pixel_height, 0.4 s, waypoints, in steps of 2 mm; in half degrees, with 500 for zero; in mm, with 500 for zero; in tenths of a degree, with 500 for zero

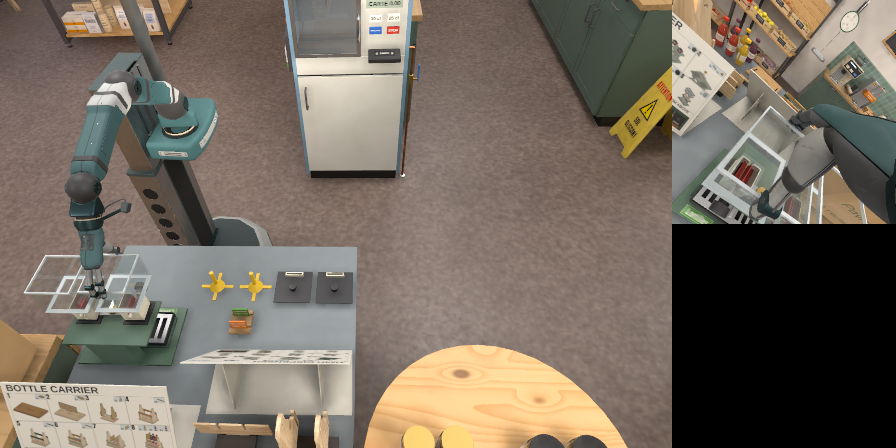R -638 946 650, 2 100 0, -3 0 -100, 96, tips 14 -20 119, 21 113 121, 4 111 123. Base. Camera 2067, -4 76 64, 100 5 0

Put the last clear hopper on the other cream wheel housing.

R111274557500500500500t501504501i500497500m500498501 B500500500
